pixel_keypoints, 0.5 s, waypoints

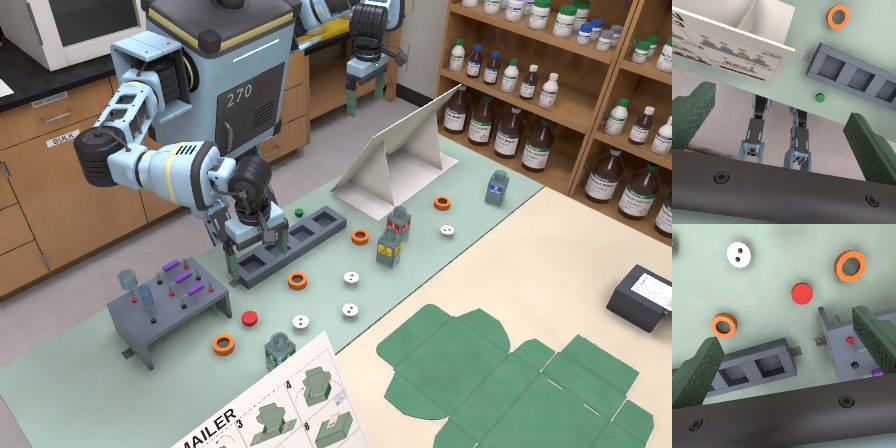R -161 76 1179, -1 76 65, -78 41 -48, 110. L 75 -309 1419, -1 76 65, -61 51 -61, 110. Base. Camera 1044, 2 -76 -65

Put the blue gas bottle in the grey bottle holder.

R419487500448533500396573500 L532250500513332500542303500 B561553422
